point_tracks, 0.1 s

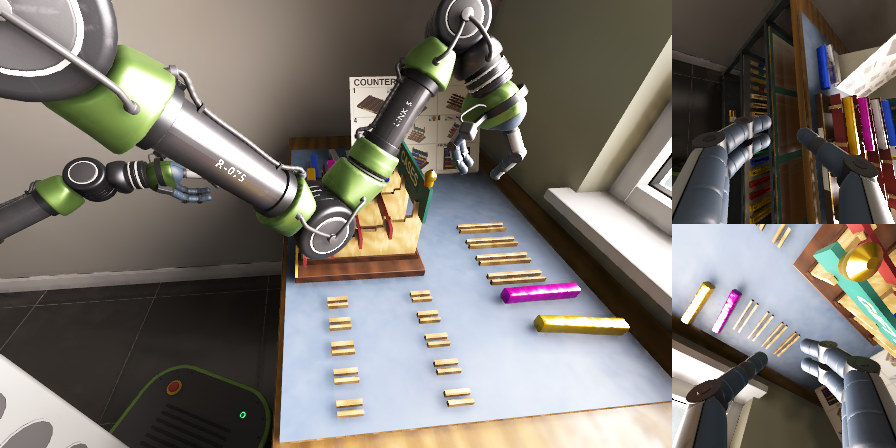R 262 -103 552, 18 67 72, -76 -37 53, 36, tips 0 -27 146, 12 26 147, -12 26 147. L -319 -89 776, 58 15 80, 76 -45 -47, 28, tips 0 23 146, 12 -22 147, -12 -22 146. Base. Camera 523, 1 -77 -64
0: (492.7, 102.8, 0.465)
1: (496.1, 170.3, 0.537)
2: (464.8, 161.9, 0.567)
3: (0.000, -0.027, 0.146)
4: (0.012, 0.026, 0.147)
5: (-0.012, 0.026, 0.147)
10: (160.1, 175.0, 0.680)
11: (214.8, 183.2, 0.765)
12: (204.0, 192.8, 0.787)
13: (0.000, 0.023, 0.146)
14: (0.012, -0.022, 0.147)
15: (-0.012, -0.022, 0.146)
base: (0.000, 0.000, 0.000)

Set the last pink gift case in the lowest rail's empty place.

0: (530.7, 134.8, 0.449)
1: (524.6, 202.5, 0.519)
2: (494.2, 188.2, 0.552)
5: (-0.012, 0.026, 0.146)
10: (160.1, 175.0, 0.680)
11: (214.7, 183.2, 0.765)
12: (204.0, 192.8, 0.788)
